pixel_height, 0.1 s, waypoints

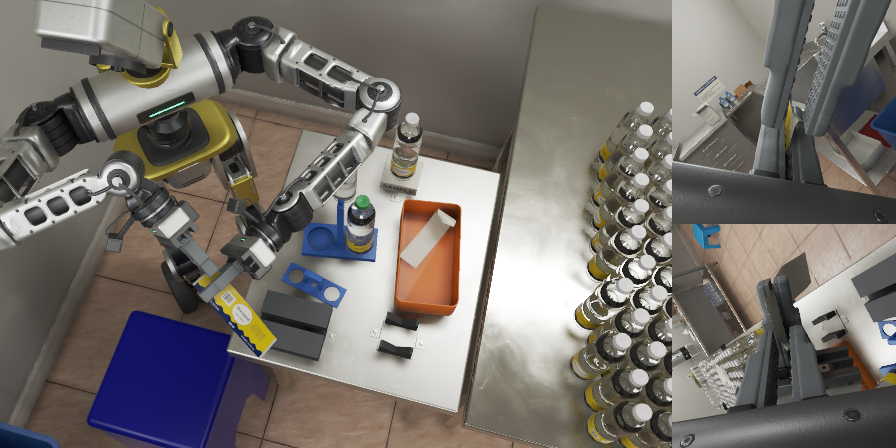R -216 1018 399, 57 64 -51, -48 76 43, 11. L -218 1038 360, -67 0 -74, -48 77 43, 2. Base. Camera 1393, 0 90 43, 100 0 0

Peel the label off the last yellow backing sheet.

R207267375500500502500 L205292356500500500499
